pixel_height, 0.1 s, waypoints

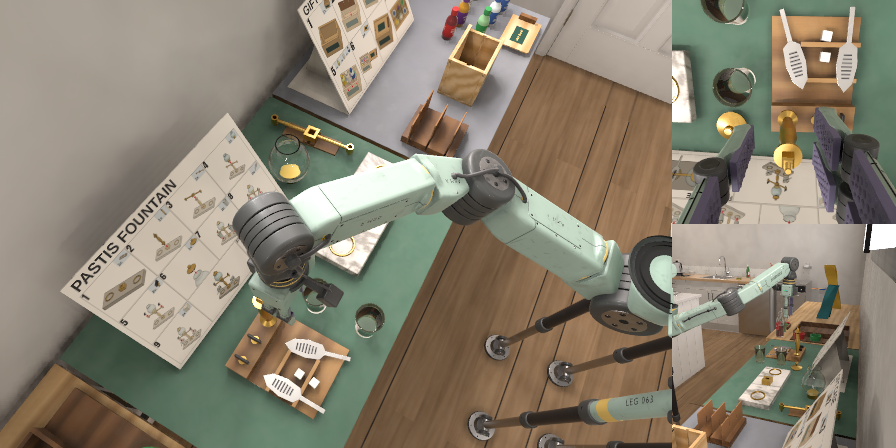R -41 697 206, 3 100 0, -47 1 -88, 42. Base. Camera 961, 4 90 44, 100 -4 0

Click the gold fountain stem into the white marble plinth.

R259285251500502503500
